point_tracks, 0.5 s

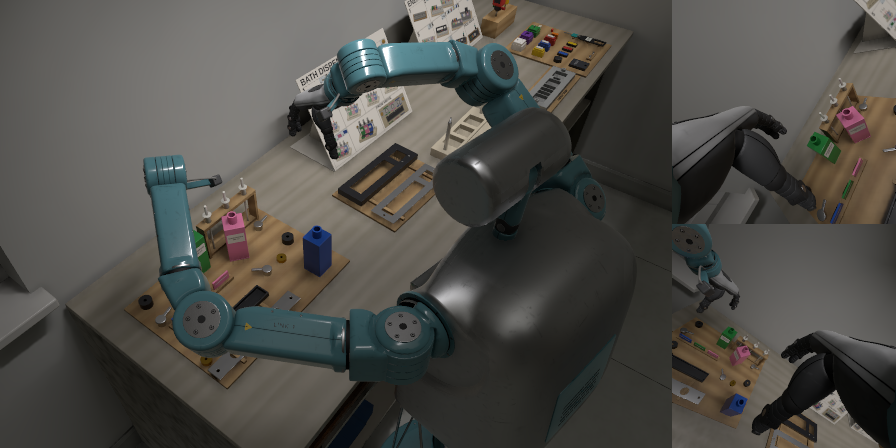R -43 -163 1089, 0 70 72, -70 -52 50, 94, tips 15 -9 124, 24 98 125, 6 102 125. L -337 -21 1191, 0 70 72, 50 62 -60, 94, tips 15 9 124, 24 -98 126, 6 -102 125. Base. Camera 1139, 1 -70 -72
0: (310.9, 84.6, 1.003)
1: (333.2, 152.2, 1.061)
2: (293.1, 126.2, 1.118)
3: (0.015, -0.009, 0.124)
4: (0.024, 0.098, 0.125)
5: (0.006, 0.102, 0.125)
10: (163.3, 169.8, 1.105)
11: (184.8, 230.3, 1.156)
12: (167.1, 197.1, 1.225)
13: (0.015, 0.009, 0.124)
14: (0.024, -0.098, 0.126)
15: (0.006, -0.102, 0.125)
base: (0.000, 0.000, 0.000)

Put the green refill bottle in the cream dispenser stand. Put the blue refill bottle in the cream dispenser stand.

0: (312.3, 113.7, 1.072)
1: (328.2, 168.3, 1.145)
2: (299.7, 156.7, 1.171)
3: (0.015, 0.016, 0.124)
4: (0.024, 0.076, 0.126)
5: (0.006, 0.079, 0.125)
10: (166.0, 171.2, 1.142)
11: (182.6, 223.3, 1.207)
12: (172.3, 203.5, 1.249)
13: (0.015, -0.016, 0.124)
14: (0.024, -0.076, 0.126)
15: (0.006, -0.079, 0.125)
